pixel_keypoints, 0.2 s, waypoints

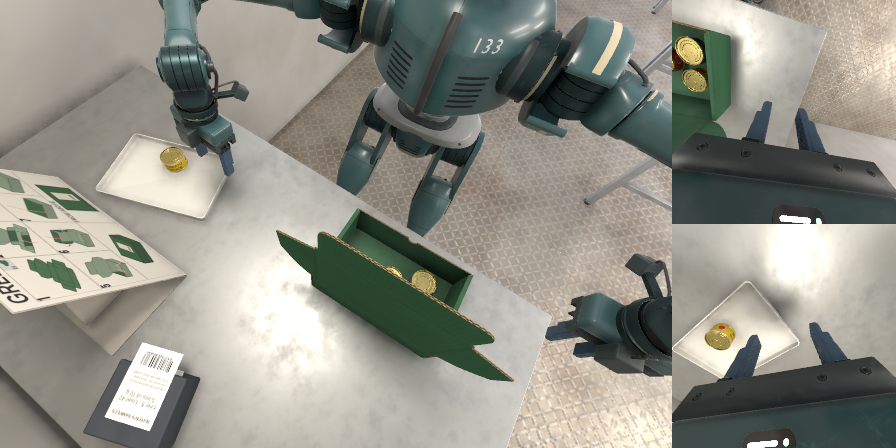R -255 -136 660, -11 49 86, 80 56 -22, 69. L 359 181 482, -6 44 90, 84 50 -19, 34. Base. Camera 670, 6 -43 -90

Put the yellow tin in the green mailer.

R340321518343372516373407515
